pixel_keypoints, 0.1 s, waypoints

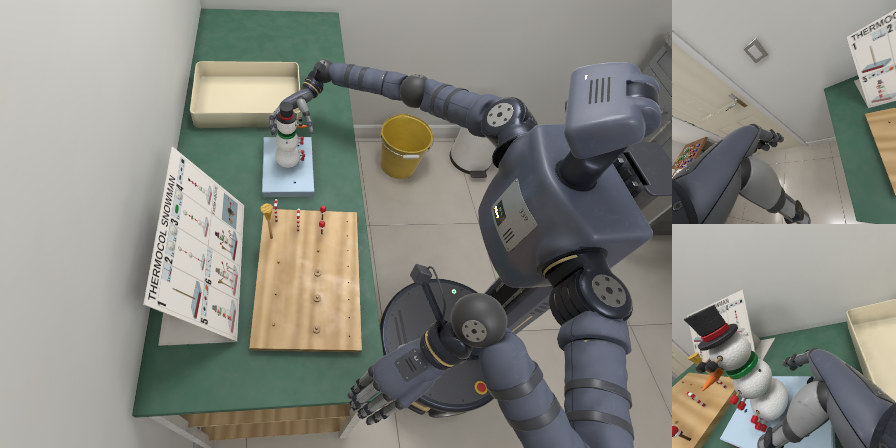R -137 -294 1338, 1 100 -3, -100 1 -9, 96, tips 15 -12 123, 24 104 125, 6 106 125, -10 40 66, -21 39 60. L 82 263 721, -7 54 84, 87 -37 31, 96, tips 15 12 123, 21 -106 124, 4 -106 125, -13 -107 122, -28 -104 102. Base. Camera 1090, 7 -54 -84

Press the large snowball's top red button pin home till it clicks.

R454303499473360499436358499t500500500i500502499m500500500r500500500l500500500 L562702500 B500500500
